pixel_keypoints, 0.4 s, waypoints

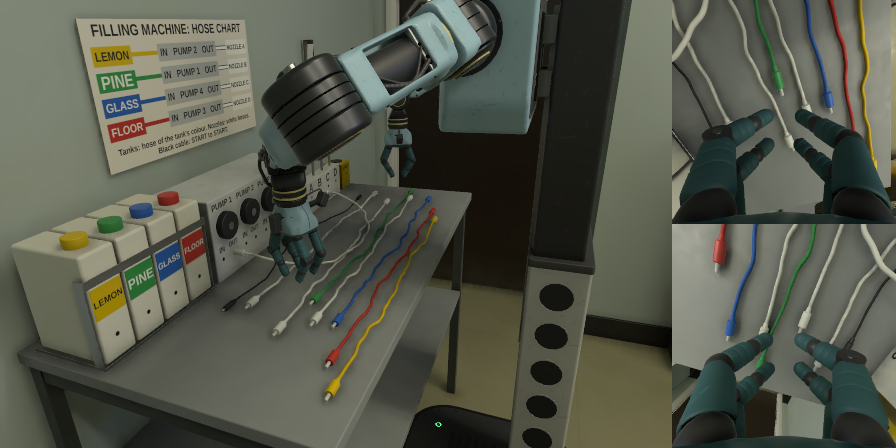R 191 -162 1482, 4 95 32, -100 3 5, 21, tips 19 -19 131, 19 19 131, -19 19 131, -19 -19 131. L -69 83 898, 8 91 40, 74 22 -64, 21, tips 18 19 131, 19 -19 131, -19 -19 131, -19 19 131. Base. Camera 501, -5 -93 -37

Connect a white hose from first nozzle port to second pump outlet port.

R575365514583423508567422519i500500500m500500500r500500500 L467499449482592460464588446t500501500i500499500m500500500r500501501
